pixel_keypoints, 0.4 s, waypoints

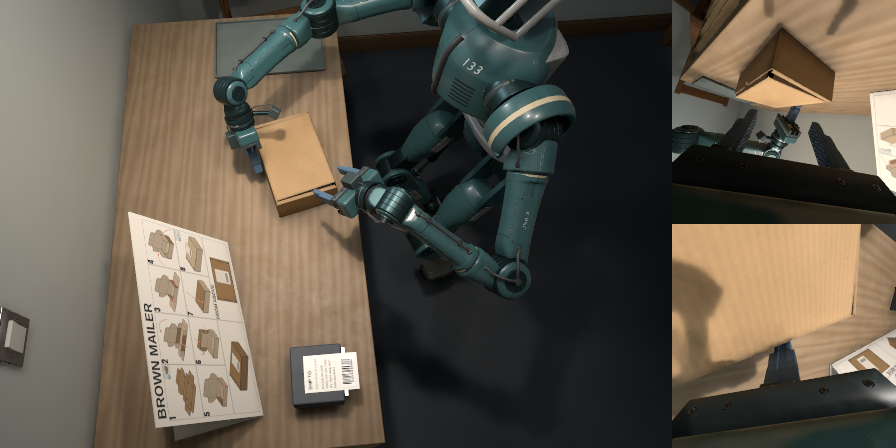R -198 -142 1342, 21 78 60, 33 52 -79, 0. L -11 -96 1218, -62 -28 74, -67 68 -30, 72. Base. Camera 2083, 0 -41 -91

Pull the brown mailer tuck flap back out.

R406352500420411502422418498 L518423505473429510507405520 B500500500
